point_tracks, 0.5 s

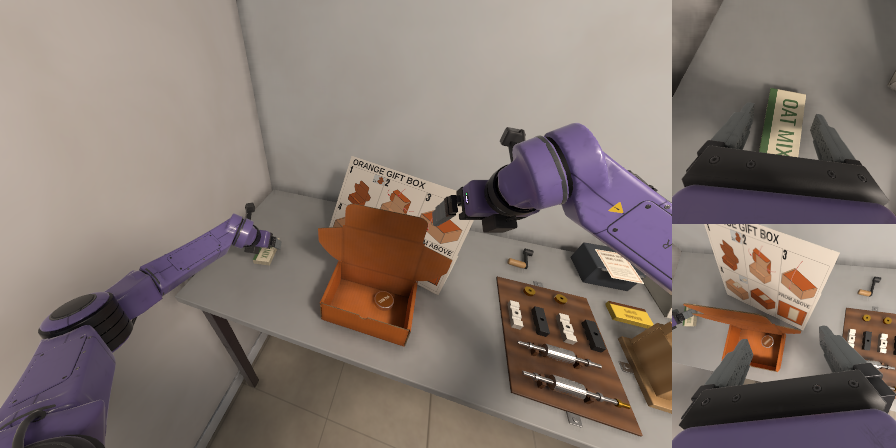R 241 -12 494, 1 24 97, 100 0 -1, 94. L -238 65 898, 10 22 97, 99 11 -12, 80. Base. Camera 683, 0 -75 -66
0: (504.3, 194.5, 0.378)
1: (434.0, 216.5, 0.494)
2: (495.5, 216.6, 0.494)
10: (250.1, 236.0, 0.782)
11: (278.9, 244.0, 0.892)
12: (250.5, 240.5, 0.904)
base: (0.000, 0.000, 0.000)

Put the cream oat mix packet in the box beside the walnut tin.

0: (504.6, 194.6, 0.377)
1: (434.1, 216.6, 0.494)
2: (495.7, 216.7, 0.493)
10: (253.7, 237.5, 0.806)
11: (281.3, 245.0, 0.916)
12: (253.7, 241.6, 0.929)
